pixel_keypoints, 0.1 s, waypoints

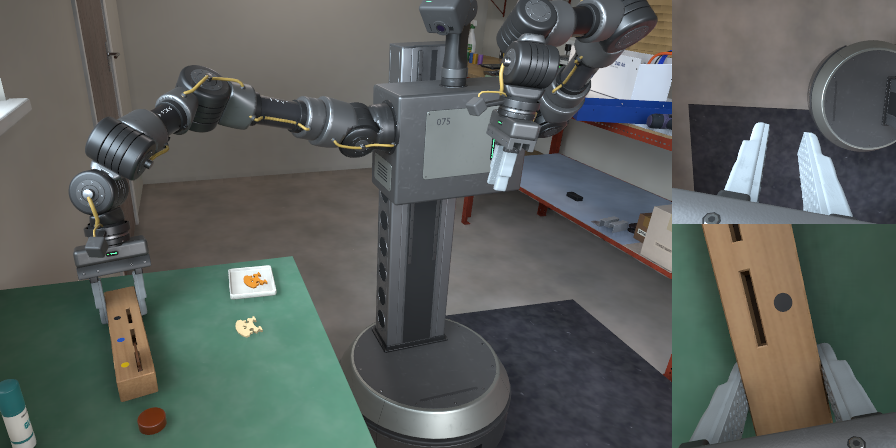R -361 148 867, 10 97 20, -90 18 -40, 50. L 299 -80 945, -13 91 40, -6 -41 91, 25. Camera 518, 2 -91 -41

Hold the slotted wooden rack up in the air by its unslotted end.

R275528502307623499269636504 L677340499655430500664441500
